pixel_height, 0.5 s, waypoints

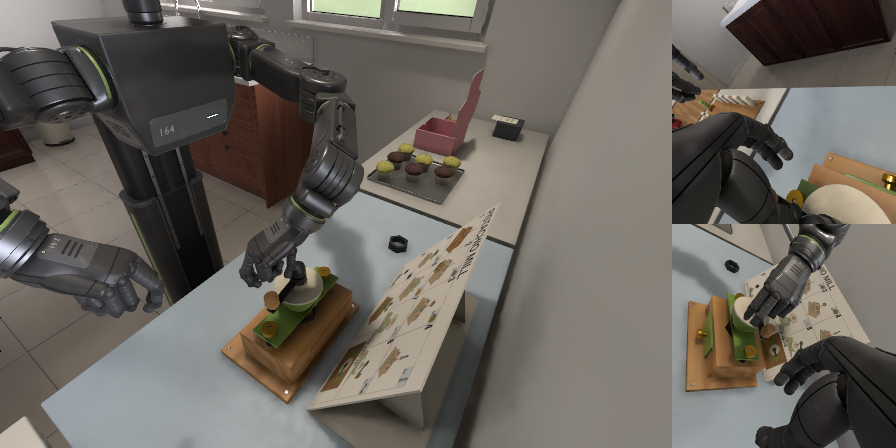R -240 319 239, -1 100 1, 97 0 25, 38, tips 12 14 104, 20 65 105, 6 64 105, -9 34 55, -18 33 50. L -90 393 363, 0 100 0, 91 0 42, 37, tips 5 -17 103, 20 -67 105, 5 -67 106, -9 -33 55, -18 -33 50. Base. Camera 591, 2 62 79, 100 -4 0

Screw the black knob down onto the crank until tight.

R126303272500500500499t500500500i500500500m500500500r500500500l500500500 L283267197500500501504t510504501i500500500m501500500l500500500 B500500500
